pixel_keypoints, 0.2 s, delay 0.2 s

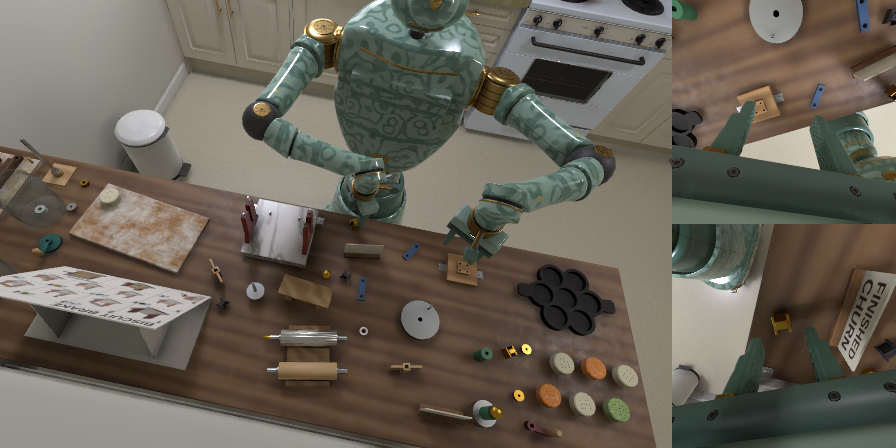R 64 -27 1088, -8 48 87, 34 84 -42, 44. L 294 61 872, -8 48 88, -73 -62 28, 60. Base. Camera 1014, 8 -48 -87

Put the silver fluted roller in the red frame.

R524461537515480533522506534 L644501500
